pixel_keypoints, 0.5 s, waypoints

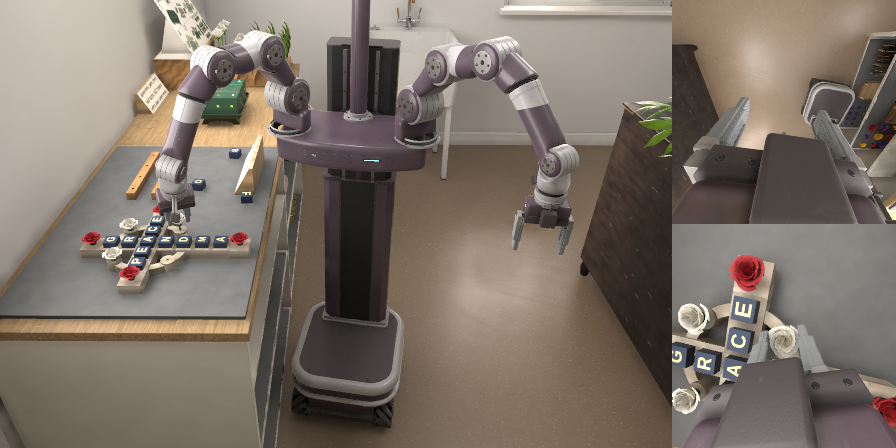R -446 -17 1580, -16 54 83, 92 -22 32, 38. L 481 51 1333, 0 83 55, -98 -10 15, 94. Base. Camera 932, 0 -84 -55

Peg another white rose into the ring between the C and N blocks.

R340461506330502503357493507 L710466500675527500724534500
